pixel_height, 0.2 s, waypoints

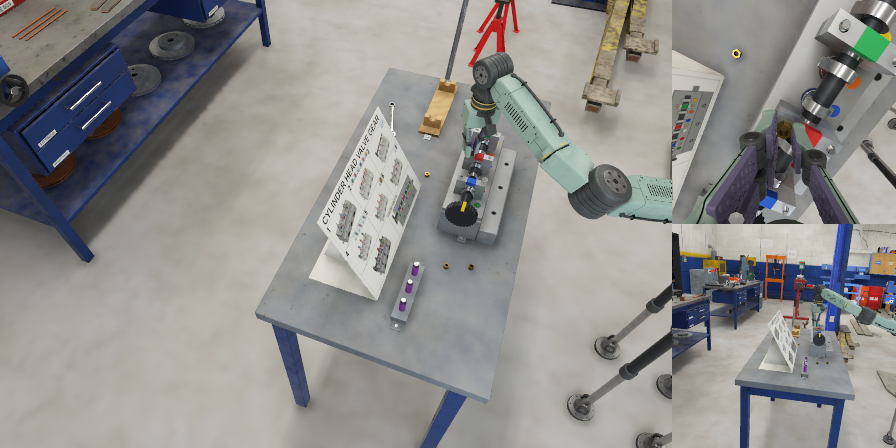R 346 927 954, 0 100 0, 99 0 11, 12. Base. Camera 1107, -2 80 60, 100 3 0

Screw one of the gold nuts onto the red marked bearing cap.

R470146180500558500495 B500500500
